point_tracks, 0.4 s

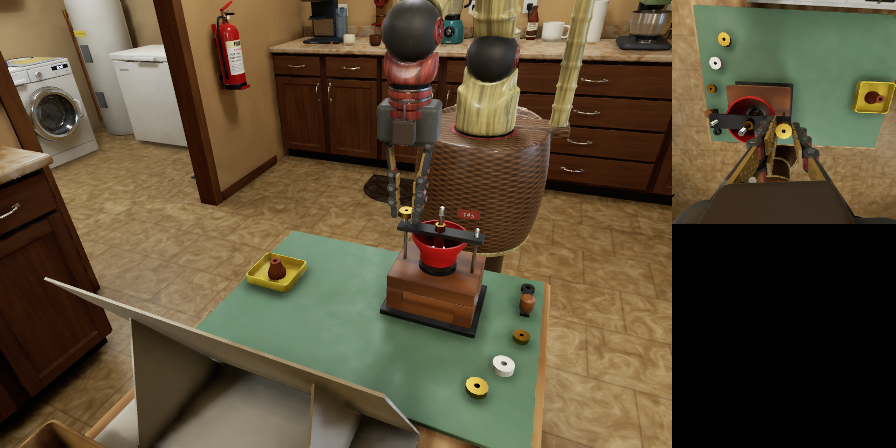R 121 -30 738, 6 86 51, -94 -13 32, 23. Camera 1399, -5 -86 -51
0: (407.6, 138.4, 0.677)
1: (418.1, 207.0, 0.731)
2: (393.0, 204.0, 0.745)

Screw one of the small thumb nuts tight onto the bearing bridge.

0: (407.5, 142.0, 0.680)
1: (415.2, 209.5, 0.736)
2: (395.7, 207.2, 0.747)
